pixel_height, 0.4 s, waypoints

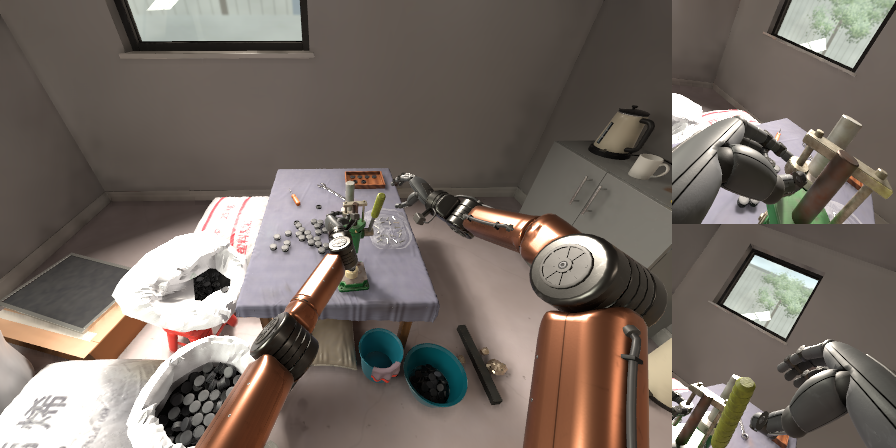R 171 418 671, -54 64 54, -10 -69 72, 50, tips 12 8 105, 18 71 105, 3 71 105, -10 72 102. L 28 550 755, 52 23 82, 85 1 -53, 6, tips 13 -26 104, 13 -53 104, 6 -36 59, -8 -34 53. Camera 881, 0 61 79, 100 0 0

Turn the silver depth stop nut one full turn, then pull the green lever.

R396193463500501501501t500500500i500500500m500500500r500500500 L343214329499525500494t503476490i503517493m500500496r500500497
